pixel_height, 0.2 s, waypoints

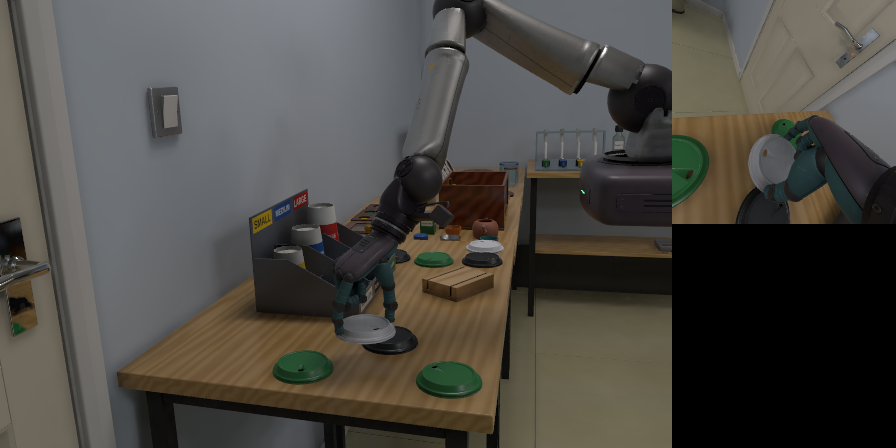R 26 359 883, -1 100 -1, -89 -1 -46, 51, tips 15 2 125, 15 91 125, 6 44 67, -10 40 60, -21 40 54. Base. Camera 427, -1 22 97, 100 5 0

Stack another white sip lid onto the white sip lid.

R347265108501501499485t500507501i500493501m500500500r500499500l500499501 B500500500
